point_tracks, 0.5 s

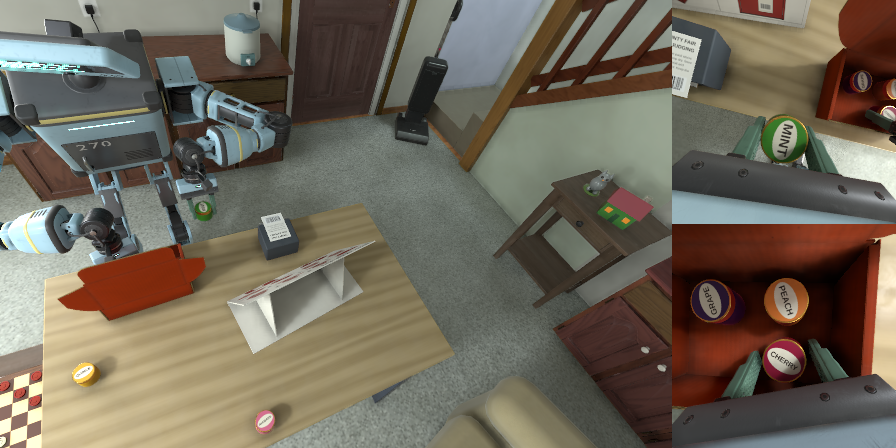R -647 167 1073, 6 80 59, -74 44 -52, 66. L -427 -37 1112, 0 83 56, -88 27 -40, 51. Base. Camera 1075, 17 -61 -78
0: (110.7, 247.2, 1.002)
1: (142.1, 269.4, 1.095)
2: (113.4, 283.6, 1.051)
10: (194.9, 178.2, 1.044)
11: (191.8, 214.3, 1.098)
12: (214.4, 208.8, 1.126)
base: (0.000, 0.000, 0.000)

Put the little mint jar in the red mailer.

0: (82.5, 233.6, 0.914)
1: (118.4, 258.4, 1.010)
2: (85.9, 273.3, 0.965)
10: (165.1, 201.7, 1.005)
11: (162.1, 236.8, 1.059)
12: (184.1, 233.8, 1.079)
